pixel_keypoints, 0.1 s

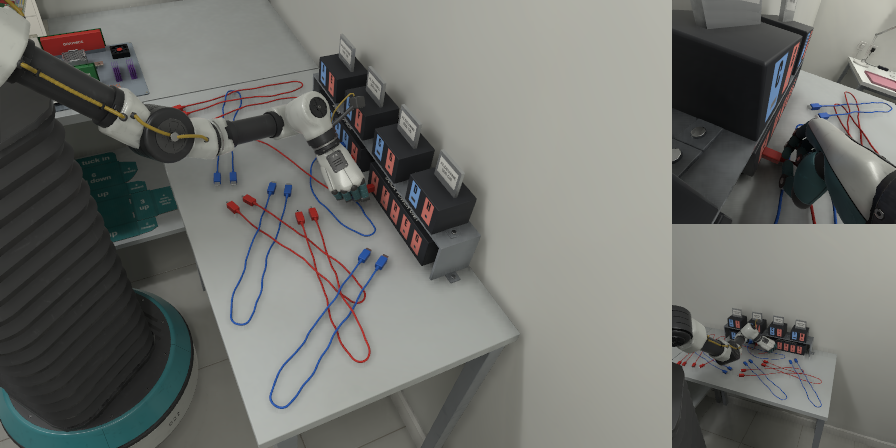R 55 -65 1149, 30 52 80, 40 69 -60, 0, tips 12 40 104, 19 53 108, 6 45 63, -10 43 56, -22 42 51. Base. Camera 825, 6 -66 -75

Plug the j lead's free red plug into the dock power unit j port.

R509405499522448500526457500t506509496i501490494m500500501r500500500l500500500 B500500500
